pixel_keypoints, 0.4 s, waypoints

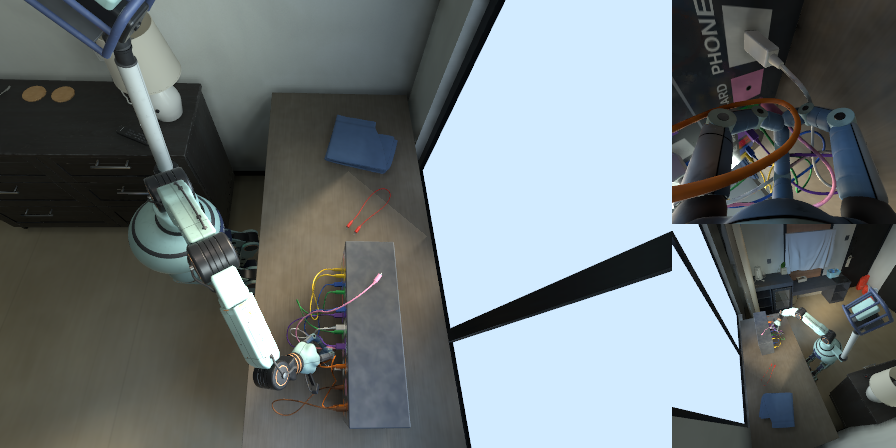R -36 412 1077, 54 5 84, -84 2 54, 1, tips 0 -8 130, 9 2 134, -8 2 134. Base. Camera 1208, 5 -45 -89

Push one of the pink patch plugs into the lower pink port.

R468699499492686499490685494t500505497i484494488m516494488 B500500500
